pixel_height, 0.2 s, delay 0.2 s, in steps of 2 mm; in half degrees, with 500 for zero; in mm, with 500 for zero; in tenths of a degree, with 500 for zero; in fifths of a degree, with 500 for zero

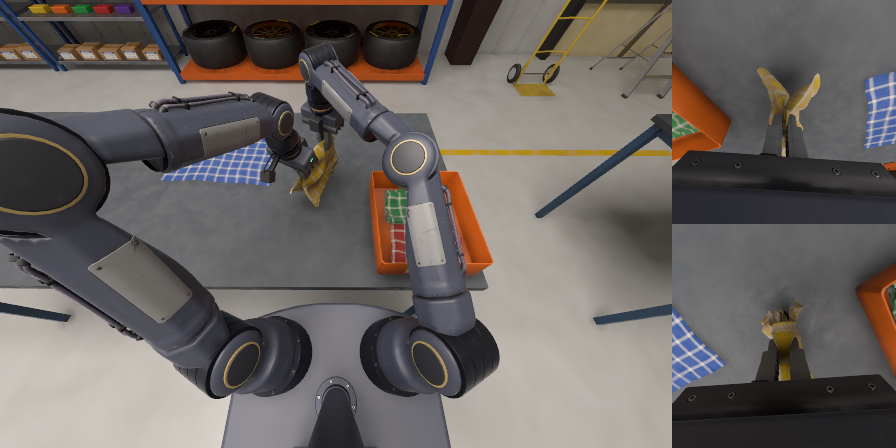R -35 460 576, 2 100 5, 87 1 -49, 11. L -91 460 452, 14 95 28, -87 -2 49, 4. Base. Head 0 58. Camera 1451, 0 85 53, 100 0 0

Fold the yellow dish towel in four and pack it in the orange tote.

R334141506497525501495 L303166505494526503496 B500500500 E500500
